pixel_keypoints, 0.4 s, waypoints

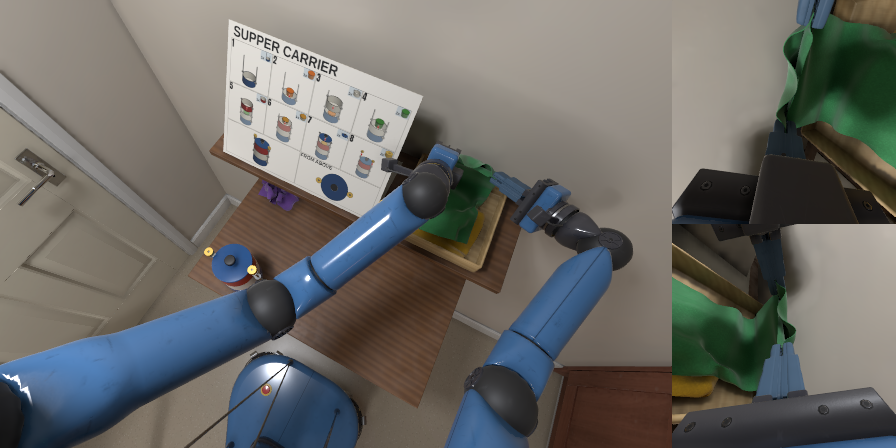R 348 -95 696, -51 -62 60, 26 -77 -58, 2. L 235 -148 709, 41 -45 79, -27 77 58, 2. Base. Camera 1037, 2 -40 -92

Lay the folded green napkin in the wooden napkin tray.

R698532492643492503649475506 L578478502588457508594440504 B500500500
